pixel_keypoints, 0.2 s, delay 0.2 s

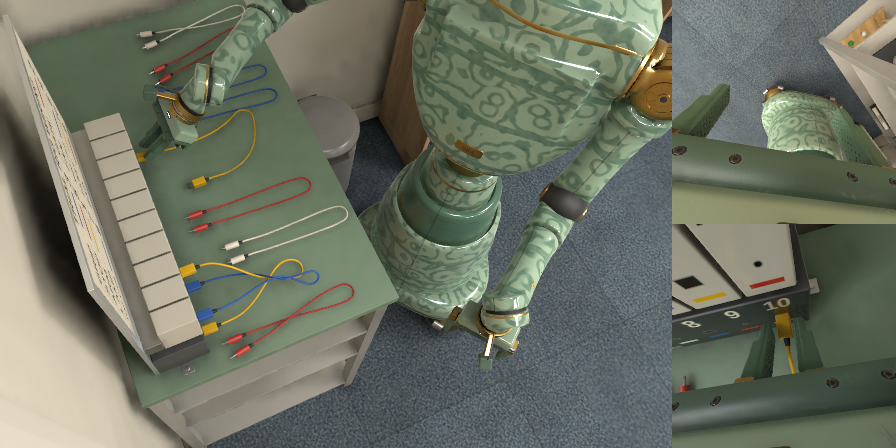R -397 -159 1319, -71 55 45, -41 -83 37, 22. L 289 242 1304, -8 44 90, -87 -48 16, 110. Base. Camera 2041, 8 -44 -89

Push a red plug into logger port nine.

R350305508321372508314350507 L653645500 B500500500
